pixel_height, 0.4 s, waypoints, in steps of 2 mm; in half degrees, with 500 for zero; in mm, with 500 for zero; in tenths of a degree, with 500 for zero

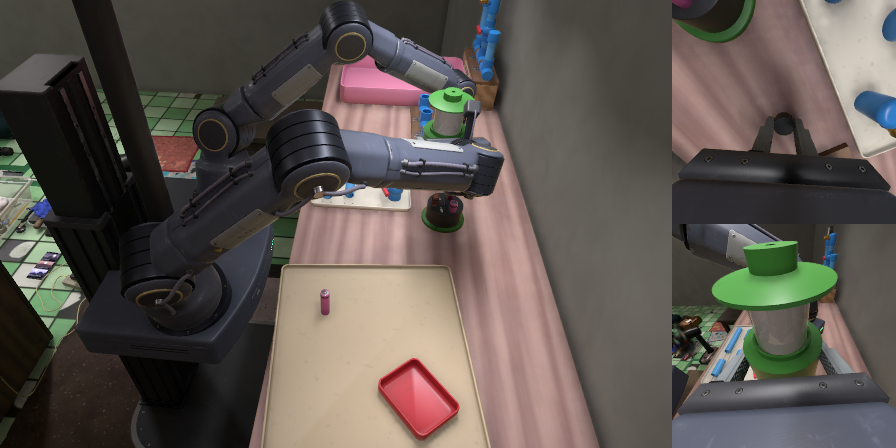R 223 546 828, -3 37 93, 100 -1 4, 89. L 278 743 1009, 0 100 0, -77 0 64, 27. Base. Camera 1587, 0 68 73, 100 0 0

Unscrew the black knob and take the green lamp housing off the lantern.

R405149523500510500490 L440168420500500500492 B500500500
